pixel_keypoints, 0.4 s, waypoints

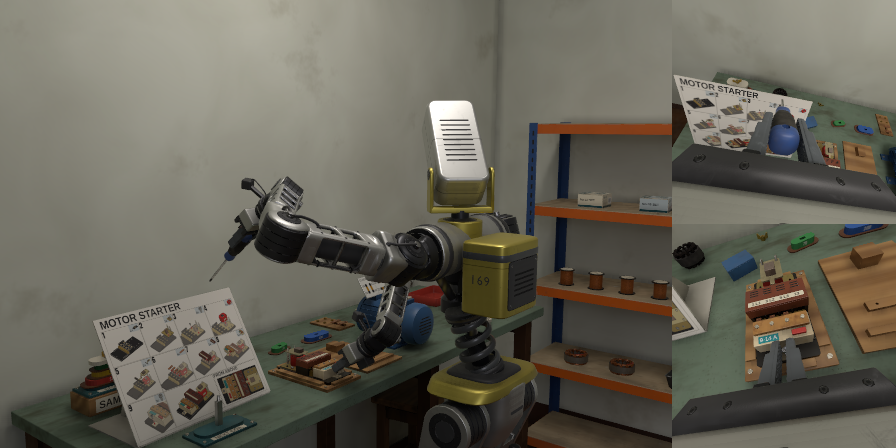R 7 389 1968, -59 54 60, 66 -11 75, 8. L -235 42 1760, -59 54 60, 65 -11 75, 32. Base. Camera 717, 0 -99 -14

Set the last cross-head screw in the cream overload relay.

R528688501499718502504716499 L430485500410522498397525502 B500500500
